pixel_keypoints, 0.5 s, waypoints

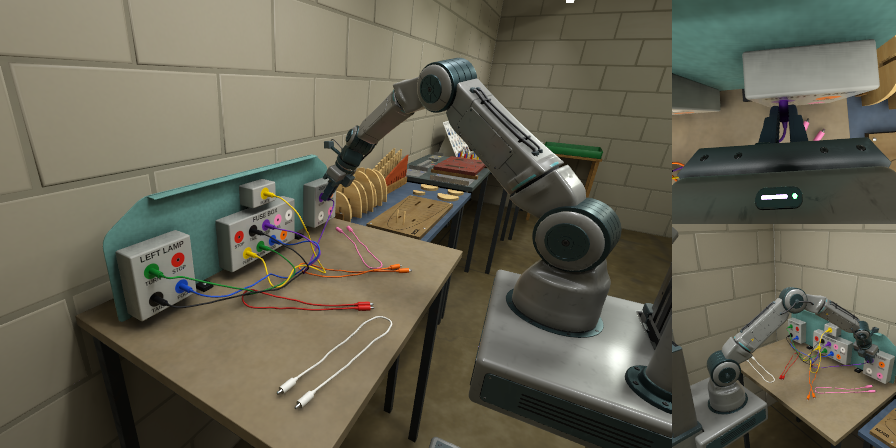R -31 -92 1190, -46 70 55, 52 -30 80, 12. Base. Camera 492, 4 -93 -37

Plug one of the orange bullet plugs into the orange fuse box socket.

R509414496488459492495453500 B500500500
